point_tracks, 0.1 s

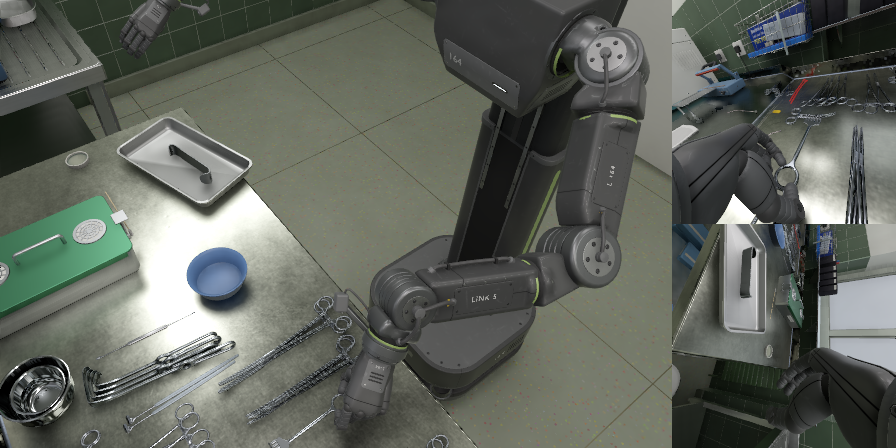R -444 -395 1223, -64 43 64, -16 74 -65, 24, tips 13 21 104, 17 58 105, 3 57 105, -11 58 102, -23 60 92. L 4 271 802, -38 57 73, 13 -74 66, 15, tips 14 -17 91, 15 -52 93, 5 -37 54, -8 -34 49, -18 -34 44. Camera 823, 0 -65 -76
0: (161.5, 12.0, 1.147)
1: (142.0, 42.7, 1.238)
2: (134.2, 53.1, 1.209)
3: (0.013, 0.021, 0.104)
4: (0.017, 0.058, 0.105)
5: (0.003, 0.057, 0.105)
6: (-0.011, 0.058, 0.102)
7: (-0.023, 0.060, 0.092)
10: (372.6, 376.2, 0.715)
11: (339.4, 394.8, 0.814)
12: (336.4, 417.6, 0.791)
13: (0.014, -0.017, 0.091)
14: (0.015, -0.052, 0.093)
15: (0.005, -0.037, 0.054)
16: (-0.008, -0.034, 0.049)
17: (-0.018, -0.034, 0.044)

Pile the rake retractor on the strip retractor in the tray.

0: (161.4, 12.3, 1.147)
1: (141.9, 43.0, 1.238)
2: (134.1, 53.3, 1.209)
5: (0.003, 0.058, 0.106)
6: (-0.010, 0.058, 0.102)
10: (372.8, 371.1, 0.703)
11: (338.5, 395.2, 0.797)
12: (336.7, 408.5, 0.784)
13: (0.013, -0.019, 0.089)
14: (0.016, -0.045, 0.089)
15: (0.005, -0.038, 0.054)
16: (-0.008, -0.035, 0.048)
17: (-0.018, -0.035, 0.044)
